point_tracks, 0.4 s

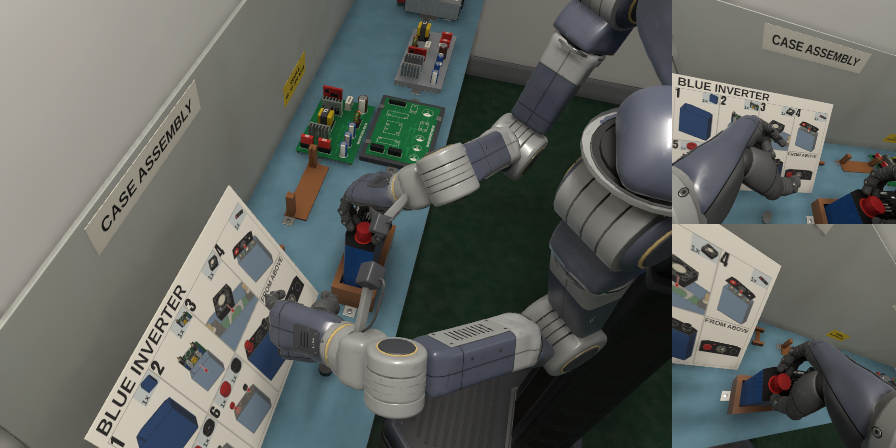R 48 10 946, -2 62 79, -74 -54 40, 33, tips 15 23 124, 24 71 125, 6 71 125, -10 40 66, -22 39 59. L -48 103 806, 1 -20 98, 100 3 0, 32, tips 15 -14 124, 15 -79 126, 6 -44 74, -10 -40 66, -22 -39 60. Base. Camera 950, 2 -62 -79
0: (368.9, 180.5, 0.852)
1: (376.0, 237.9, 0.935)
2: (351.8, 220.5, 0.957)
3: (0.015, 0.023, 0.124)
4: (0.024, 0.071, 0.125)
5: (0.006, 0.071, 0.125)
6: (-0.010, 0.040, 0.066)
7: (-0.022, 0.039, 0.059)
10: (295.0, 328.0, 0.688)
11: (319.9, 296.1, 0.805)
12: (283.3, 295.0, 0.806)
13: (0.015, -0.014, 0.124)
14: (0.015, -0.079, 0.126)
15: (0.006, -0.044, 0.074)
16: (-0.010, -0.040, 0.066)
17: (-0.022, -0.039, 0.060)
base: (0.000, 0.000, 0.000)

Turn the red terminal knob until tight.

0: (368.4, 179.7, 0.853)
1: (379.0, 232.4, 0.942)
2: (348.4, 224.4, 0.952)
3: (0.014, 0.023, 0.124)
7: (-0.021, 0.039, 0.059)
10: (295.1, 328.0, 0.688)
11: (320.1, 296.1, 0.805)
12: (283.3, 295.0, 0.806)
15: (0.006, -0.043, 0.073)
17: (-0.021, -0.039, 0.059)
